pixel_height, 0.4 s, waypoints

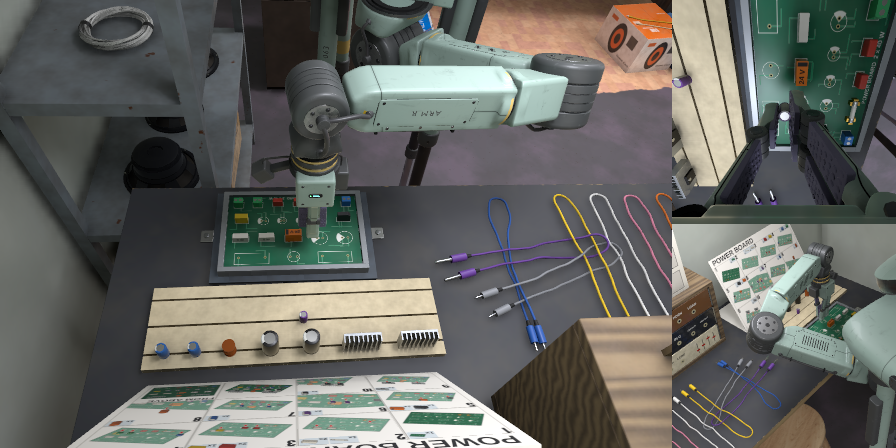R 1 606 441, 0 100 -1, -7 1 100, 10. Base. Camera 694, 5 81 59, 100 -6 0

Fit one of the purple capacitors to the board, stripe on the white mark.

R301204065501500500490 B500500500
